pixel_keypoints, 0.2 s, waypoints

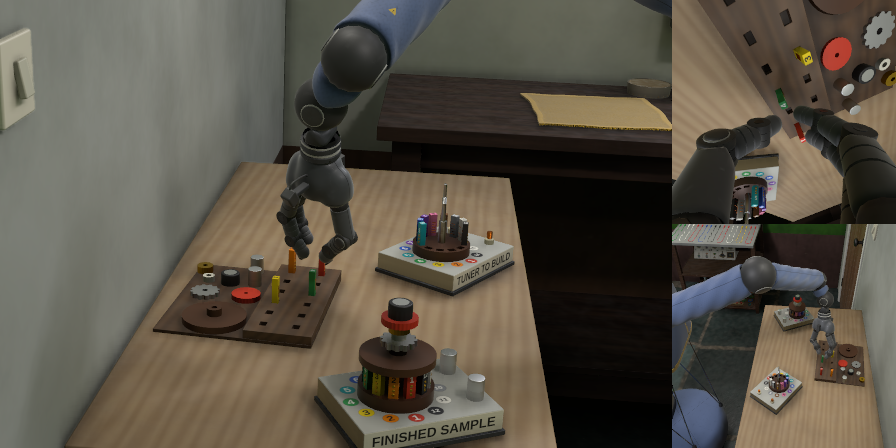R -26 38 1749, -2 79 61, -77 -40 50, 21, tips 0 -14 177, 15 21 178, -15 39 178. Base. Camera 718, 4 -94 -33

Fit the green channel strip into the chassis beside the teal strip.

R483448501493549501473532501t500500500i500499499m500500500 B500500500
